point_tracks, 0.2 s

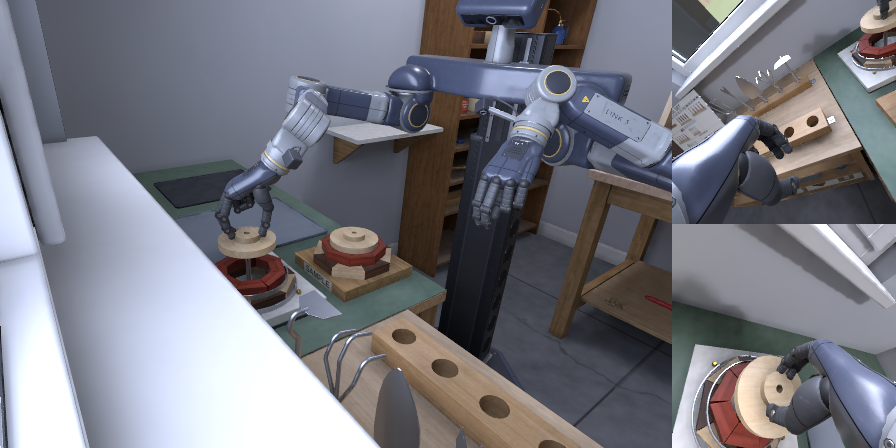R -172 12 843, -4 91 42, -99 1 -12, 42, tips 16 19 124, 24 75 125, 6 75 125, -10 43 56, -22 42 51. L 273 -13 765, -4 91 42, 67 -29 69, 30, tips 15 -24 124, 24 -69 125, 7 -70 125, -10 -40 66, -22 -39 59. Base. Camera 533, 4 -91 -42
0: (243.3, 170.2, 0.793)
1: (262.3, 229.2, 0.847)
2: (230.1, 229.6, 0.840)
3: (0.016, 0.019, 0.124)
4: (0.024, 0.075, 0.125)
5: (0.006, 0.075, 0.125)
6: (-0.010, 0.043, 0.056)
7: (-0.022, 0.042, 0.051)
10: (503.6, 149.1, 0.714)
11: (495.5, 211.8, 0.782)
12: (483.5, 219.7, 0.748)
13: (0.015, -0.024, 0.124)
14: (0.024, -0.069, 0.125)
15: (0.007, -0.070, 0.125)
16: (-0.010, -0.040, 0.066)
17: (-0.022, -0.039, 0.059)
base: (0.000, 0.000, 0.000)

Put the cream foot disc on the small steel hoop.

0: (243.1, 172.7, 0.796)
1: (258.1, 231.3, 0.849)
2: (233.8, 231.6, 0.844)
3: (0.020, 0.055, 0.112)
4: (0.022, 0.055, 0.120)
5: (0.006, 0.057, 0.119)
7: (-0.021, 0.042, 0.051)
10: (503.4, 149.0, 0.714)
11: (495.5, 211.7, 0.782)
12: (483.5, 219.7, 0.748)
13: (0.015, -0.025, 0.124)
14: (0.024, -0.070, 0.125)
17: (-0.021, -0.039, 0.059)
